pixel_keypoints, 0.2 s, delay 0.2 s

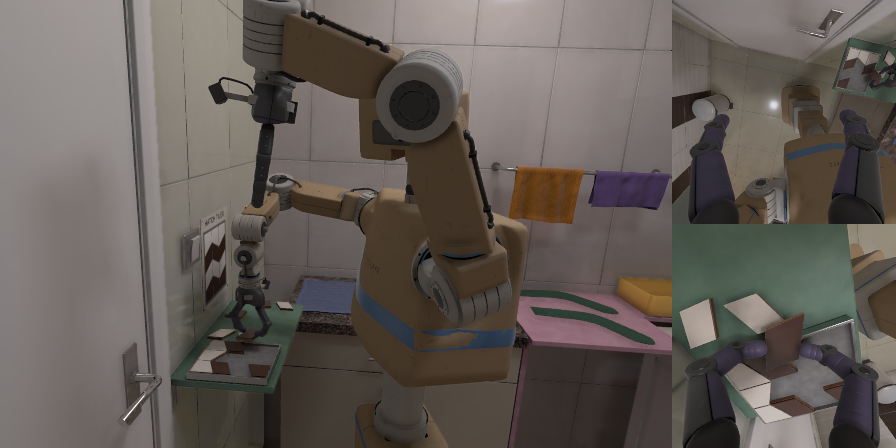R -238 308 1156, -3 97 23, 88 13 -45, 33, tips 0 -26 130, 0 23 131. L -115 -51 614, -19 96 19, -17 -22 96, 126, tips 0 75 146, 0 -74 147. Base. Camera 604, 4 -97 -22

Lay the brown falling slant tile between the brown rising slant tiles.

R394621428390682427400688430t500504498i500493497 L435324497422438497422460497 B500500500
